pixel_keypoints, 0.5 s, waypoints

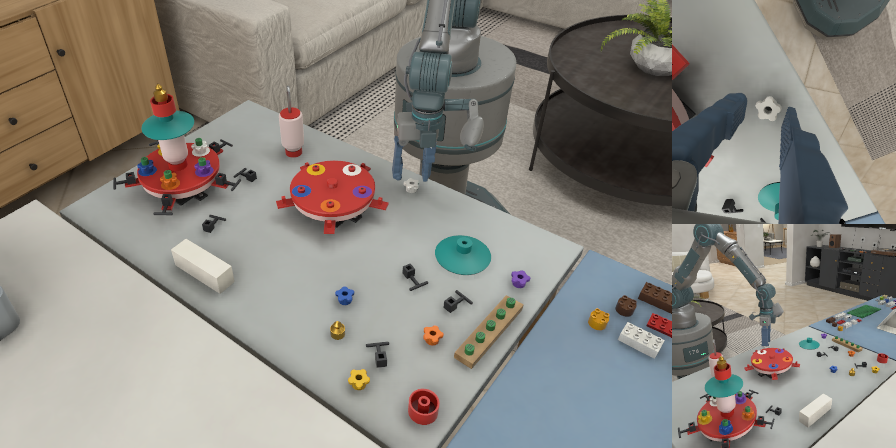R 193 -113 1380, 3 75 67, 100 -3 -1, 46. Base. Camera 1640, -3 -74 -67

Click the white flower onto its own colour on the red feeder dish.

R585371514 B500500500
